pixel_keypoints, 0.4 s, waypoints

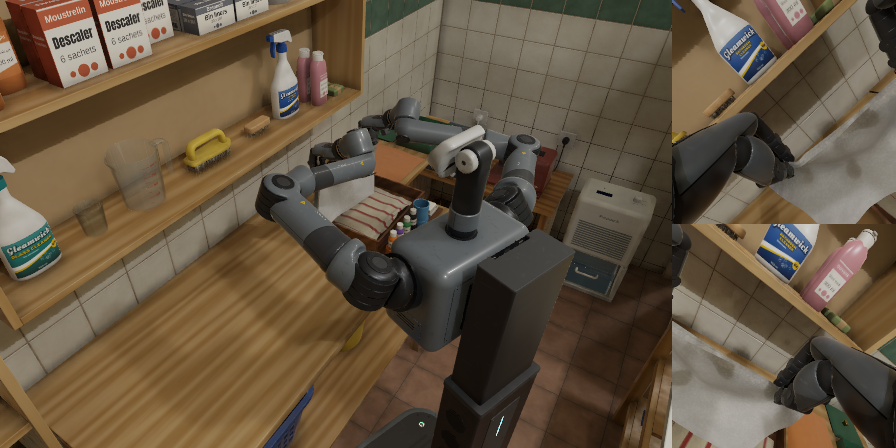R 95 -268 1701, -19 66 73, -71 -60 36, 0, tips 15 35 124, 24 51 125, 6 53 125, -14 43 56. L -42 -168 1581, -21 66 72, 71 60 -35, 0, tips 16 -38 124, 24 -53 126, 6 -53 125, -13 -47 121. Base. Camera 1969, 0 -78 -62

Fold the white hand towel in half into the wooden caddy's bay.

R548324537536363538534362535t505524491i499487495m500490494r500500500 L513361532503405533498398531t504476491i499515494m500507496r500500500
